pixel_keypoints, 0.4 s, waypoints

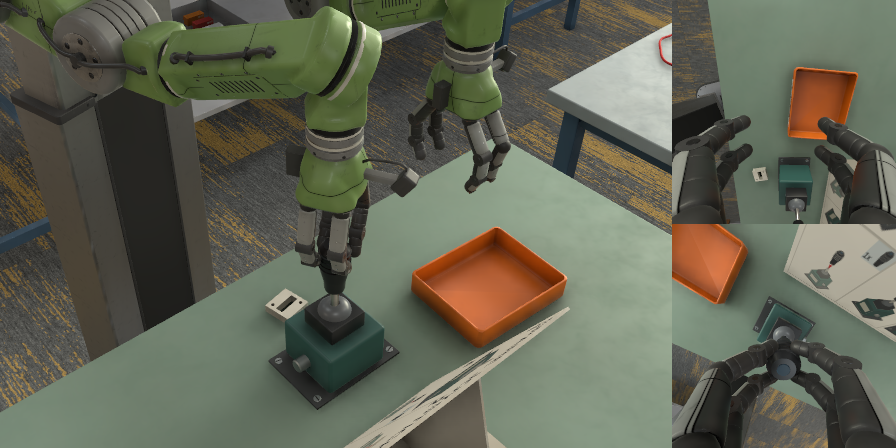R -2 32 940, 0 76 65, -32 62 -72, 12, tips 20 -13 145, 18 15 146, -18 14 146, -18 -14 146. L 158 -83 1084, 0 76 66, 65 50 -58, 75, tips 18 45 147, 18 -45 147, -18 -45 147, -18 45 147. Base. Camera 827, 0 -76 -65

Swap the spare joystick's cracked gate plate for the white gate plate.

R497411499501525498494548501t500499500i500500500m500500500r500500501 L626288500645431499591381501t500500500i500500500m500500500r500500500 B500500500
